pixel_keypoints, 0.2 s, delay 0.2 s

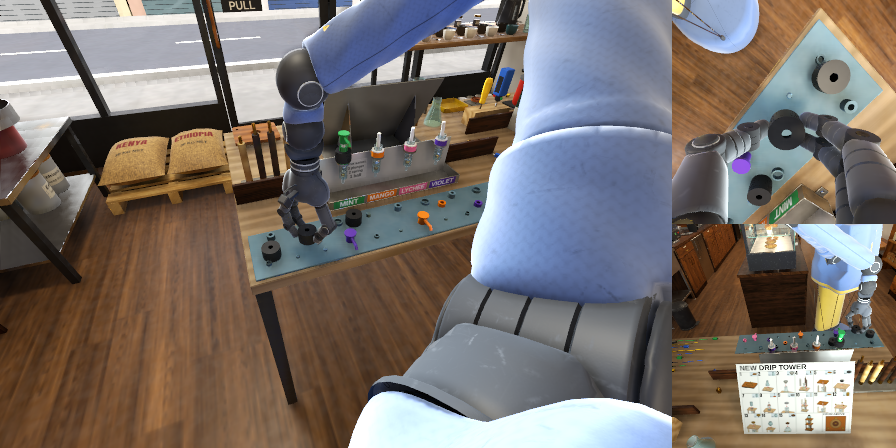R -68 19 740, -3 74 67, -83 -39 40, 36, tips 0 -29 176, 15 29 178, -15 30 177. Base. Camera 1374, 0 -75 -66

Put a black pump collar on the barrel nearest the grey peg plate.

R488385451496457465480451449t500510497i500492497m500492498 B500500500
